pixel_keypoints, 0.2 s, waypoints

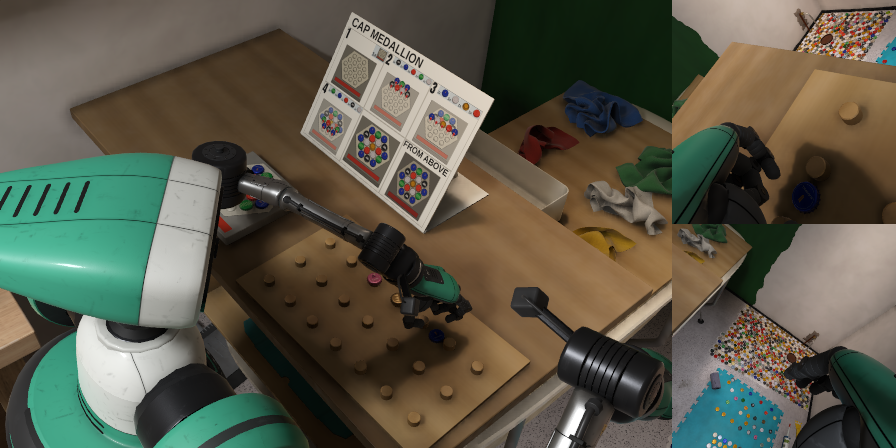R 296 206 775, 0 71 70, 82 -40 41, 96, tips 15 -12 123, 21 106 124, 4 106 125, -13 107 122, -28 104 102. L 171 176 1279, -3 72 69, -98 13 -17, 23, tips 17 -20 107, 16 -73 107, 7 -44 74, -10 -40 67, -21 -39 59. Base. Camera 1914, 0 -71 -70

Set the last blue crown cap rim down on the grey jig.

R810688499739830499811748499 L609590501587661500613654501t499501500i500500500m500500500r500500500l499500500 B500500499
